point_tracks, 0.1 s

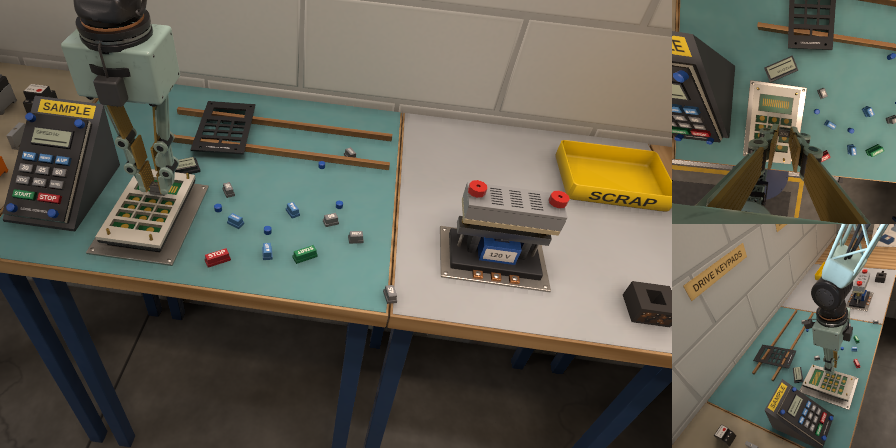R -292 -77 863, -4 70 71, 99 12 -7, 21. Camera 669, 6 -71 -70
0: (136.9, 111.7, 0.778)
1: (141.3, 173.6, 0.864)
2: (166.0, 176.6, 0.861)

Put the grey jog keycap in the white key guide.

0: (107.7, 120.1, 0.770)
1: (114.2, 182.1, 0.855)
2: (135.9, 185.1, 0.854)
